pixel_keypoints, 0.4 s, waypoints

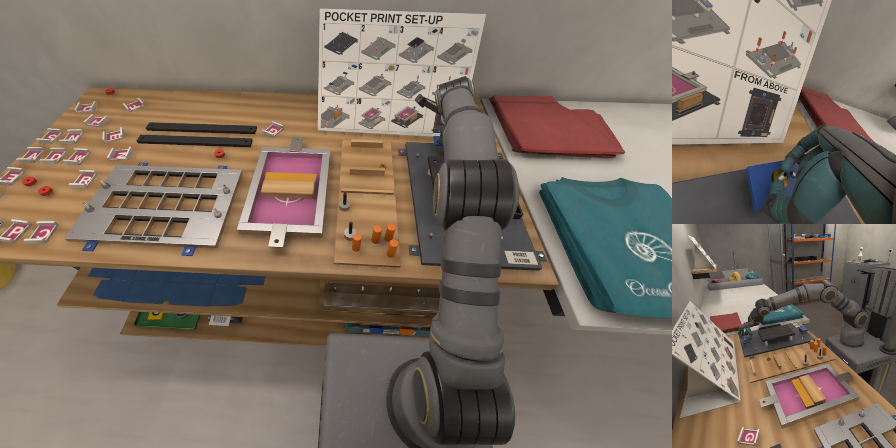R 300 -227 783, -8 47 88, 80 -49 34, 6, tips 14 25 91, 15 50 92, 5 38 53. Base. Head 3 54. Camera 543, 0 -58 -81

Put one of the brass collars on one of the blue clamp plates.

R629319500604378498612371502t500495501i499505500m500500500 B500500500
